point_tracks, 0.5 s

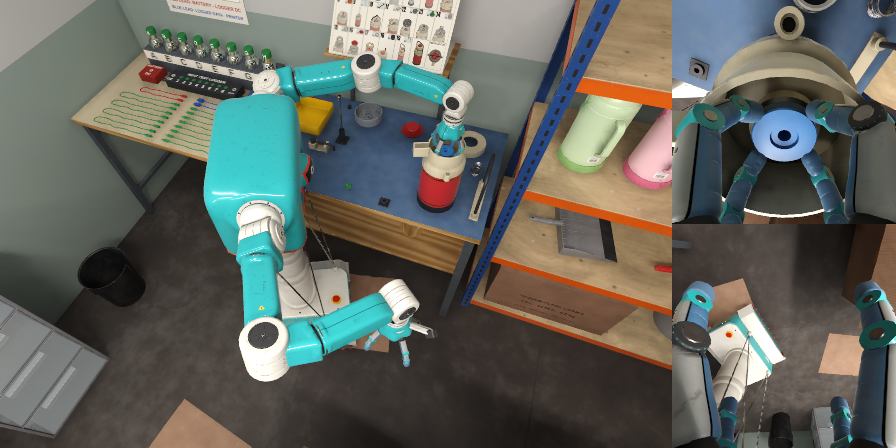R 146 285 1055, 7 58 81, -93 33 -16, 126, tips 0 -72 123, 72 0 123, 0 73 123, -73 0 123. L 359 -241 1352, 6 56 83, 69 -62 37, 49, tips 0 32 122, 30 0 122, 0 -31 122, -31 0 122. Base. Camera 2019, -6 -56 -82
0: (394.9, 316.6, 0.957)
1: (418.3, 324.6, 1.067)
2: (366.1, 345.8, 1.044)
3: (0.000, -0.072, 0.123)
4: (0.072, 0.000, 0.123)
5: (0.000, 0.073, 0.123)
6: (-0.073, 0.000, 0.123)
10: (451.4, 120.8, 1.253)
11: (451.1, 143.2, 1.365)
12: (438.6, 154.9, 1.339)
13: (0.000, 0.032, 0.122)
14: (0.030, 0.000, 0.122)
15: (0.000, -0.031, 0.122)
16: (-0.031, 0.000, 0.122)
base: (0.000, 0.000, 0.000)

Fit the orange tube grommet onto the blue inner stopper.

0: (394.8, 316.6, 0.957)
1: (418.2, 324.6, 1.066)
2: (366.0, 345.9, 1.044)
3: (0.000, -0.072, 0.124)
4: (0.073, 0.000, 0.123)
5: (0.000, 0.073, 0.124)
10: (452.2, 116.5, 1.238)
11: (452.4, 139.0, 1.351)
12: (438.8, 151.7, 1.323)
13: (0.000, 0.034, 0.123)
14: (0.034, 0.000, 0.123)
15: (0.000, -0.034, 0.123)
16: (-0.034, 0.000, 0.123)
